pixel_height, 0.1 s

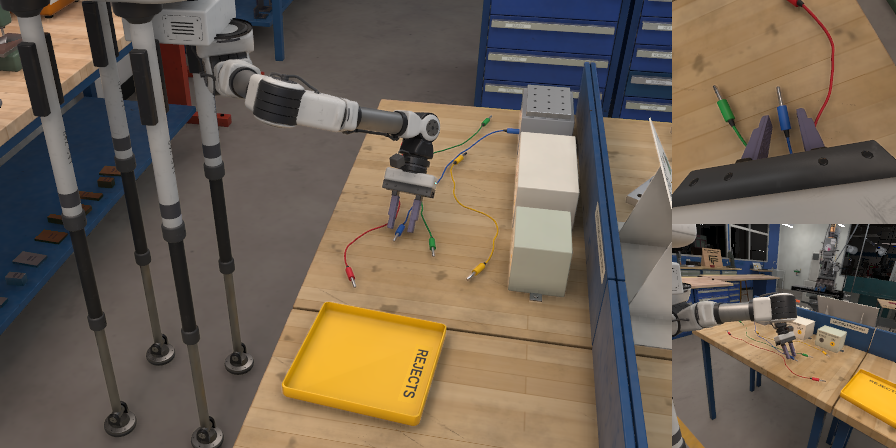R 133 955 1439, -21 82 -54, -93 -1 36, 36. Base. Camera 971, -1 55 83, 100 1 0

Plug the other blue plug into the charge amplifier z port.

R400224016500500500464
